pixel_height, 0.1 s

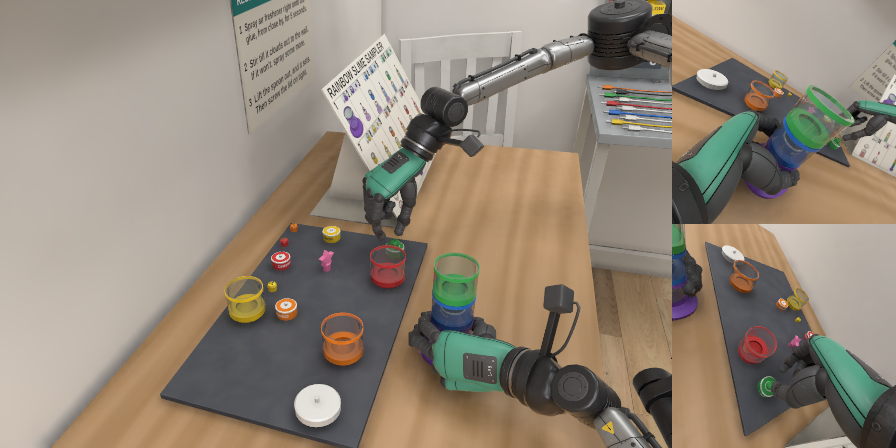R 73 496 768, 0 100 0, -90 0 -44, 6, tips 17 33 124, 15 65 125, 7 43 74, -10 40 66, -21 39 59. L 134 519 563, -2 36 93, 100 -2 3, 39, tips 15 -16 124, 24 -68 125, 6 -73 125, -10 -44 55, -22 -42 51. Base. Camera 558, -2 53 85, 100 4 0

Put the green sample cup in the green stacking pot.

R394229060500500500503t498496500i500500500m500500500r500500499l500500500 L446321039500500500485t501465490i498517495m500515495r500500500l500500500 B500500500
